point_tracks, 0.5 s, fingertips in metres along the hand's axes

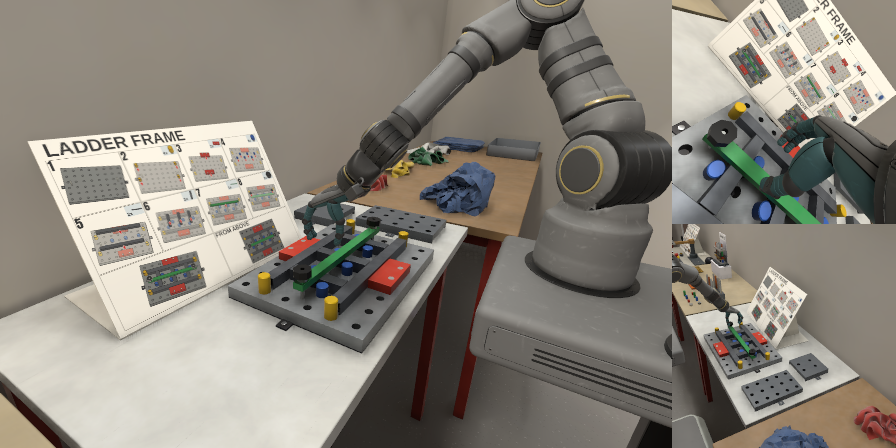R -23 25 704, -3 92 38, -85 -22 48, 46, tips 13 10 105, 20 69 106, 6 69 105. Base. Camera 388, 3 -93 -37
0: (324.1, 175.9, 0.658)
1: (337.6, 239.7, 0.688)
2: (309.6, 231.8, 0.720)
3 thumb: (0.013, 0.010, 0.105)
4 index: (0.020, 0.069, 0.106)
5 middle: (0.006, 0.069, 0.105)
base: (0.000, 0.000, 0.000)

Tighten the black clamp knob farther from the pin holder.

0: (309.0, 181.2, 0.620)
1: (326.2, 245.7, 0.661)
2: (291.5, 242.7, 0.668)
3 thumb: (0.012, 0.010, 0.104)
4 index: (0.020, 0.068, 0.106)
5 middle: (0.006, 0.068, 0.105)
